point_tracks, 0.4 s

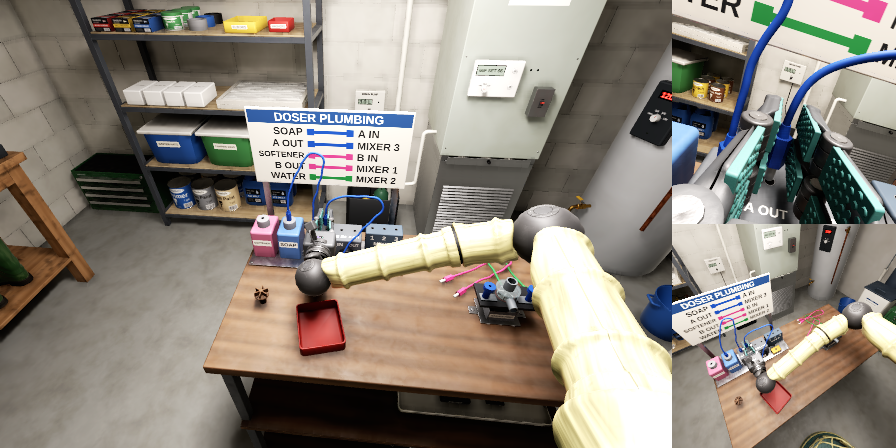R -31 -15 946, 9 -61 79, 100 6 -7, 15. Camera 731, 0 -78 -63
0: (318.9, 245.2, 0.851)
1: (318.4, 217.6, 0.947)
2: (330.4, 218.3, 0.944)

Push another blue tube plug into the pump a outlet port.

0: (319.8, 246.4, 0.856)
1: (321.7, 218.9, 0.952)
2: (328.6, 219.4, 0.950)
